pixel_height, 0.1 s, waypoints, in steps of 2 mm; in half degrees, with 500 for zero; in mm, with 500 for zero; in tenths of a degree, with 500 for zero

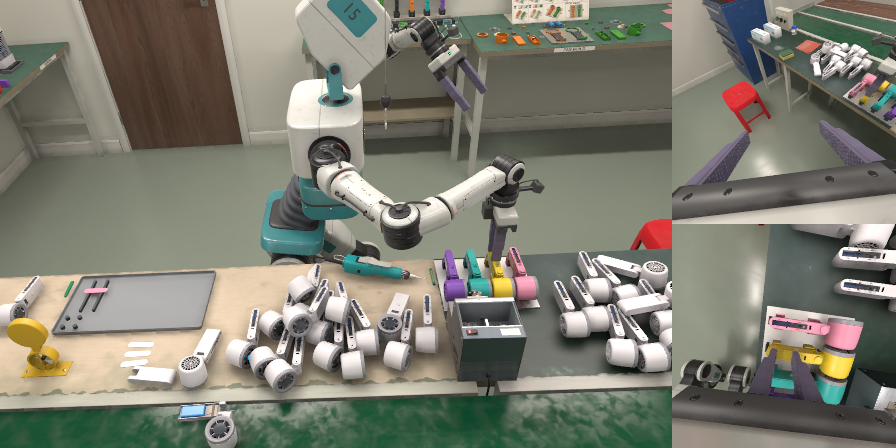R 362 933 1051, 0 100 0, -1 0 -100, 28. L 382 706 1516, 59 70 -39, -55 0 -83, 128. Base. Camera 1752, -4 61 79, 100 6 0

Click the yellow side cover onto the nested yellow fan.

R493254405501500501500 L473097523500501500500 B500500500
